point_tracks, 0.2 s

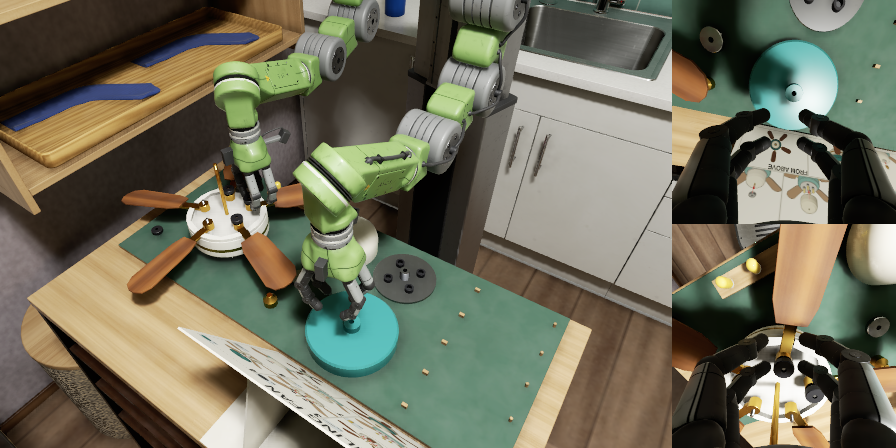R -169 -61 1051, 3 72 69, 52 58 -63, 33, tips 19 -24 146, 18 25 147, -18 24 147, -18 -24 147. L -1 125 806, 3 72 69, 91 26 -31, 31, tips 19 23 146, 18 -24 147, -18 -23 146, -18 24 147. Base. Camera 786, -3 -72 -69
0: (247.1, 147.8, 0.968)
1: (250.6, 187.6, 1.068)
2: (261.0, 201.1, 1.034)
3: (0.019, -0.024, 0.146)
4: (0.018, 0.025, 0.147)
5: (-0.018, 0.024, 0.147)
6: (-0.018, -0.024, 0.147)
10: (331.9, 248.8, 0.723)
11: (348.7, 304.0, 0.798)
12: (320.2, 294.5, 0.814)
13: (0.019, 0.023, 0.146)
14: (0.018, -0.024, 0.147)
15: (-0.018, -0.023, 0.146)
16: (-0.018, 0.024, 0.147)
base: (0.000, 0.000, 0.000)

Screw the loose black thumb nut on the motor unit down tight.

0: (244.3, 145.8, 0.972)
1: (244.1, 188.9, 1.064)
2: (262.2, 195.5, 1.046)
3: (0.019, -0.021, 0.146)
4: (0.018, 0.021, 0.147)
5: (-0.018, 0.020, 0.147)
6: (-0.018, -0.020, 0.147)
10: (331.9, 248.8, 0.723)
11: (348.8, 304.1, 0.798)
12: (320.2, 294.5, 0.814)
14: (0.018, -0.023, 0.147)
16: (-0.018, 0.024, 0.146)
